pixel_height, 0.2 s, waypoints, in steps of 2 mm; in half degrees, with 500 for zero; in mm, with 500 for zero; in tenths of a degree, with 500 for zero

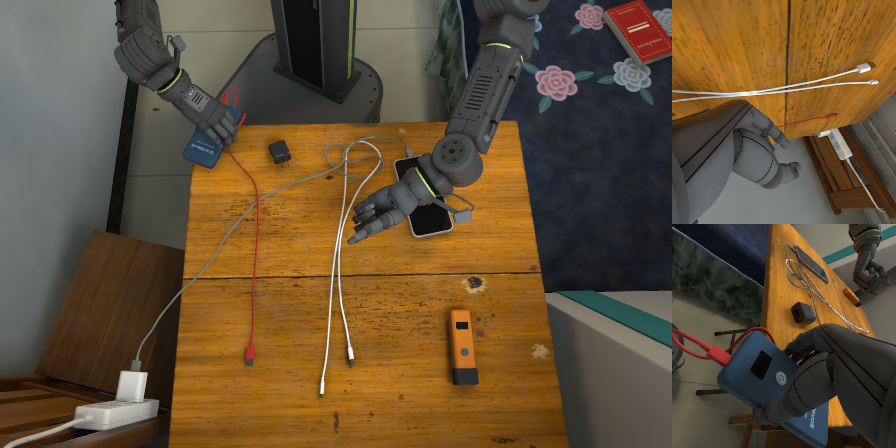R -241 883 520, -2 100 -5, 90 -1 -43, 63, tips 14 0 105, 17 76 106, 2 75 105, -11 76 102, -23 70 92. L 32 773 252, -78 -21 -60, 31 -95 -7, 10, tips 12 -24 104, 13 -55 105, 6 -37 62, -8 -34 55, -18 -33 50. Base. Camera 1551, 0 94 34, 100 0 0

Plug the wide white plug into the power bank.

R226120333500498500485t501546493i500473497m501484498r500494500l500500500 L356236389500500500501t500499500i500501500m500500499r500500499l500500500 B514496497
